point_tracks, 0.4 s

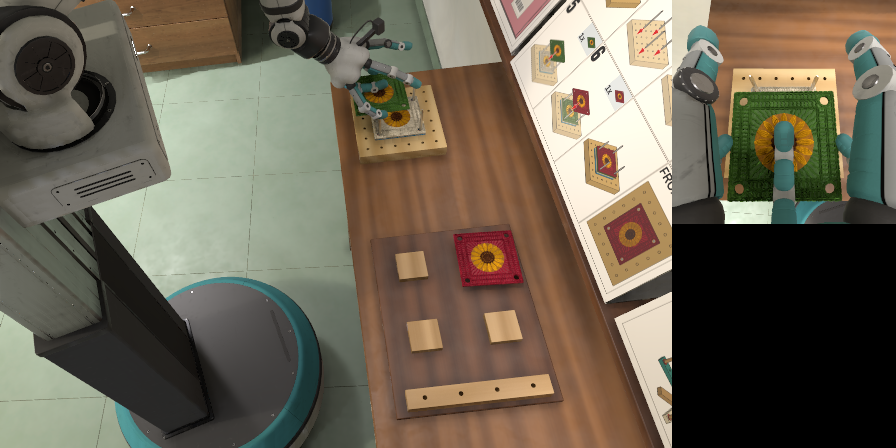R 100 -288 1140, 74 30 61, -48 86 17, 93, tips 0 -94 146, 86 -28 147, 38 51 146, 3 -4 135, -61 -20 146. Camera 1755, -6 -52 -85
0: (341.2, 57.6, 1.067)
1: (396.6, 60.7, 1.131)
2: (369.7, 109.3, 1.150)
3: (0.000, -0.094, 0.146)
4: (0.086, -0.028, 0.147)
5: (0.038, 0.051, 0.146)
6: (0.003, -0.004, 0.135)
7: (-0.061, -0.020, 0.146)

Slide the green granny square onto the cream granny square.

0: (361.4, 58.2, 1.072)
1: (413.2, 65.3, 1.138)
2: (389.0, 106.7, 1.155)
3: (0.000, -0.093, 0.146)
4: (0.085, -0.028, 0.147)
5: (0.024, 0.040, 0.145)
7: (-0.046, -0.010, 0.145)
